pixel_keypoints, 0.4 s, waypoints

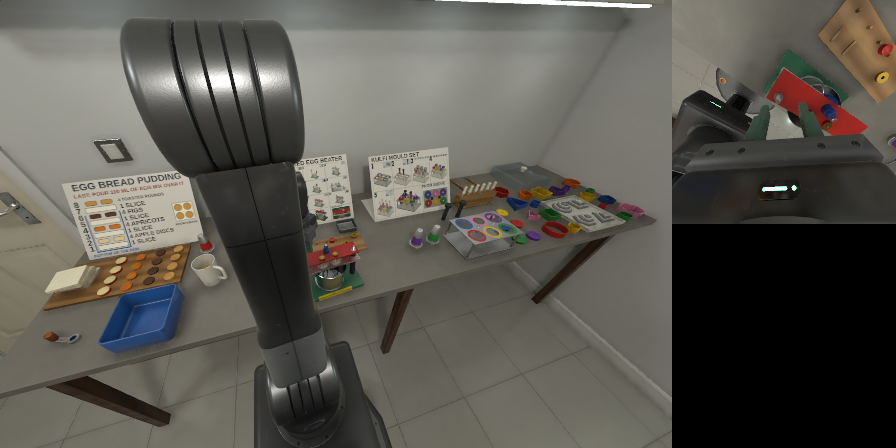R -96 91 680, 6 79 61, 50 -56 66, 41. Base. Camera 685, 0 -76 -65

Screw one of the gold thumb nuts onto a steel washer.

R480467561479521559489505555 B500500500
